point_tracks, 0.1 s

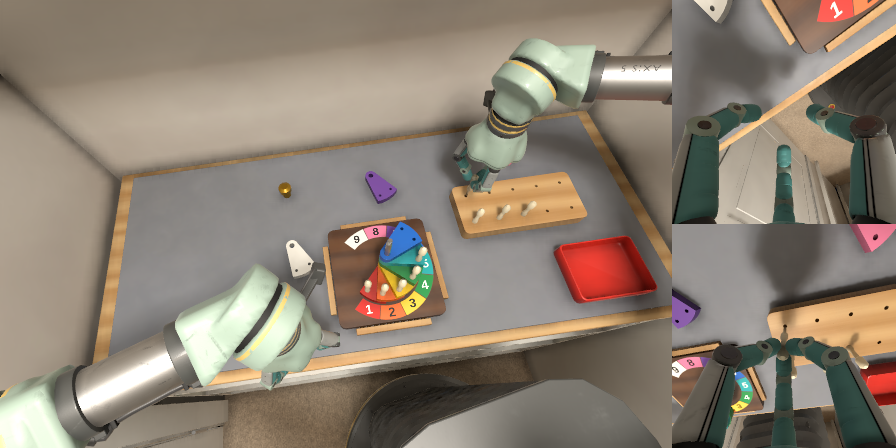R 267 -88 666, 5 43 90, 83 48 -28, 7, tips 0 -12 146, 9 5 146, -10 5 146. L -61 186 536, 6 43 90, 100 -4 -4, 55, tips 0 35 147, 30 -18 146, -31 -18 146. Base. Camera 683, -5 -43 -90
0: (497.6, 135.8, 0.558)
1: (467.9, 173.9, 0.670)
2: (481.1, 180.1, 0.662)
3: (0.000, -0.012, 0.146)
4: (0.009, 0.005, 0.146)
5: (-0.010, 0.005, 0.146)
10: (280.0, 332.4, 0.428)
11: (319.8, 342.9, 0.534)
12: (271.5, 344.4, 0.537)
13: (0.000, 0.035, 0.147)
14: (0.030, -0.018, 0.146)
15: (-0.031, -0.018, 0.146)
base: (0.000, 0.000, 0.000)

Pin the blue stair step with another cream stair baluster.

0: (498.2, 128.1, 0.516)
1: (468.5, 170.6, 0.627)
2: (478.6, 176.1, 0.621)
3: (0.000, -0.001, 0.140)
4: (-0.005, -0.003, 0.136)
5: (0.005, -0.003, 0.136)
10: (280.0, 332.5, 0.427)
11: (319.8, 342.9, 0.534)
12: (271.8, 344.3, 0.537)
15: (-0.030, -0.018, 0.146)
